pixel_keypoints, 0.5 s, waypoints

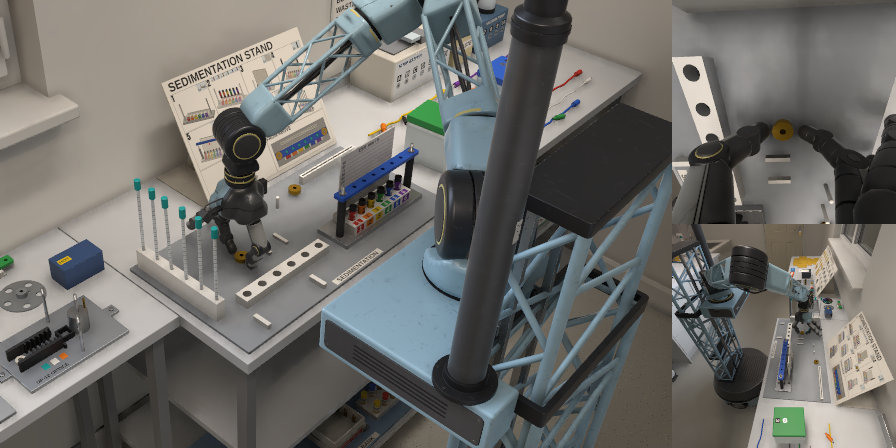R -194 56 1793, -5 80 60, -70 -46 55, 37, tips 0 -32 176, 30 125 156, 0 29 178, -30 123 159. Camera 1952, 6 -79 -60

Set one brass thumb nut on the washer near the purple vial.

R404469500412548501397532499t500506500i500500500m500495500r500502498
